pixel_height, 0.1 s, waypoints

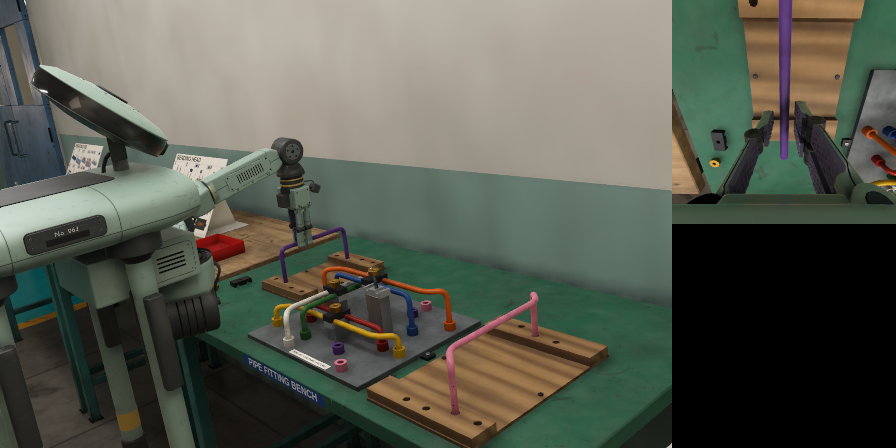R -169 529 1801, 0 100 0, 63 0 -78, 26. Base. Camera 652, -4 27 96, 99 13 0

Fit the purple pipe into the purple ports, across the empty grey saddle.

R300238122500501500474 B500500500
